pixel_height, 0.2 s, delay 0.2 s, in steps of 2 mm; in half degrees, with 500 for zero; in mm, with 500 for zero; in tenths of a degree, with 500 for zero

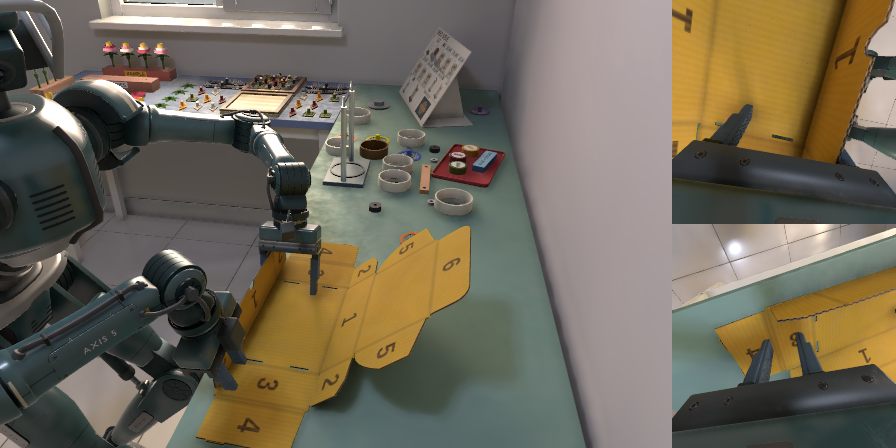R -155 598 577, 22 95 20, 20 -25 95, 33. L -92 639 837, -3 96 -29, -98 3 20, 84. Base. Camera 1415, 0 51 86, 100 0 0

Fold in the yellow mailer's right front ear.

R196378403511500496468 L289289381501499503499 B500500500
